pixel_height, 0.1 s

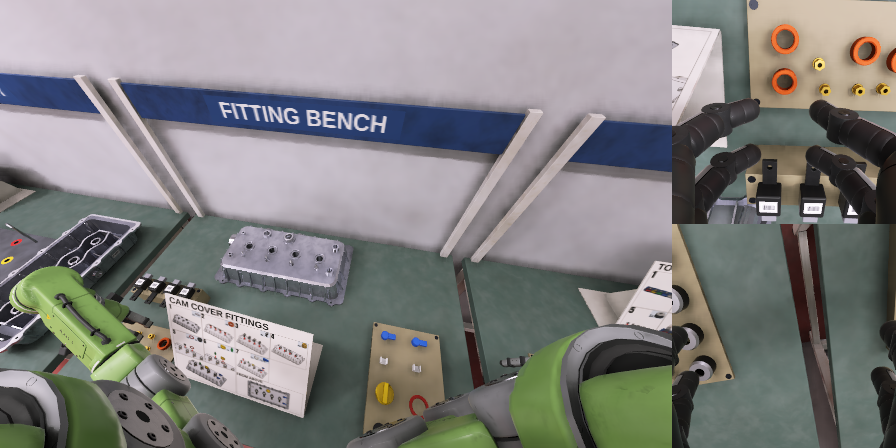R 485 647 69, 0 100 0, -93 0 36, 126, tips 18 -74 147, 18 74 147, -18 74 147, -18 -74 147. L -572 672 200, 1 100 0, -98 0 20, 33, tips 18 24 147, 18 -25 146, -18 -25 146, -18 25 146. Base. Head -4 48. Camera 815, 0 75 67, 100 0 0

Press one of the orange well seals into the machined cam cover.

R540384168i500500500m500500500 L143334094500500501502t500500500i500499500m500499500r500501500 B500500500
